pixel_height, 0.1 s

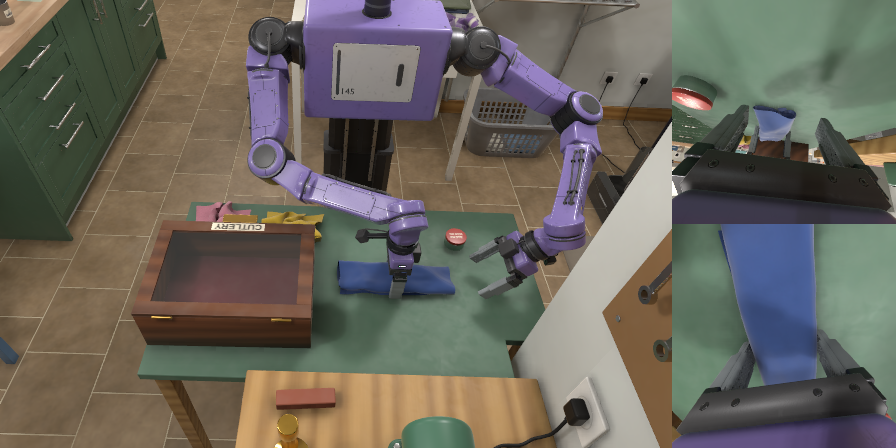R 175 913 673, 0 100 0, 0 0 100, 84. L 375 879 663, -64 76 0, 0 0 -100, 94. Base. Camera 931, 3 73 68, 100 -4 0

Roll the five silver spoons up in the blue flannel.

R393277017500500500498 B500500500
